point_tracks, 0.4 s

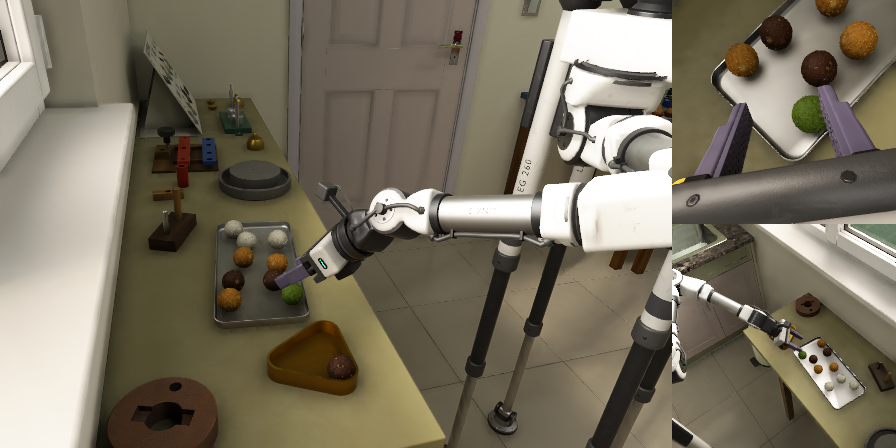R -70 78 826, -70 41 58, 43 -41 81, 55. Camera 1352, 6 -88 -48
0: (344.6, 241.8, 0.756)
1: (281.0, 281.4, 0.795)
2: (303.5, 259.4, 0.856)

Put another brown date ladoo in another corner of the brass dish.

0: (319.8, 234.3, 0.799)
1: (263.0, 266.2, 0.853)
2: (291.6, 249.3, 0.908)
